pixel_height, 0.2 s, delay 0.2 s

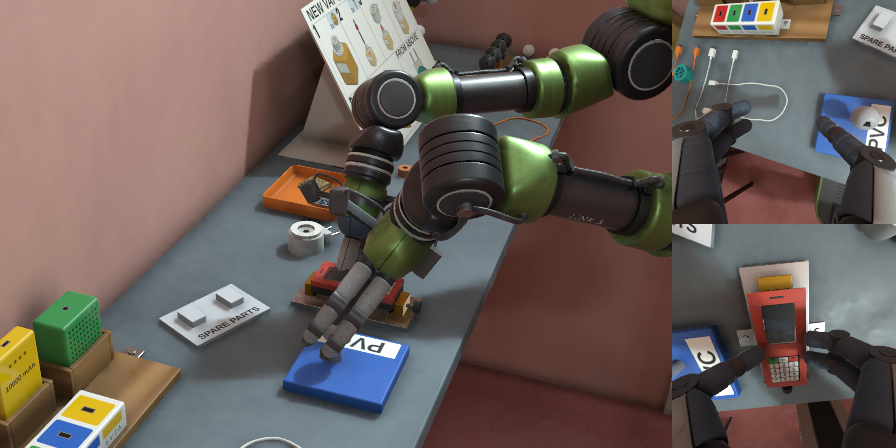R 45 674 1048, -2 100 5, 35 -4 93, 38, tips 0 -27 129, 12 27 131, -12 27 131. L 9 574 803, -56 82 -13, 21 29 93, 70, tips 0 44 144, 12 -43 145, -12 -43 145. Camera 712, 1 49 87, 100 -2 0

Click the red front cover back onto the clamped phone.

R358287025499500499485t500509496i500492497m500492497 L331325138500500500499t500500500i500501499m500501499
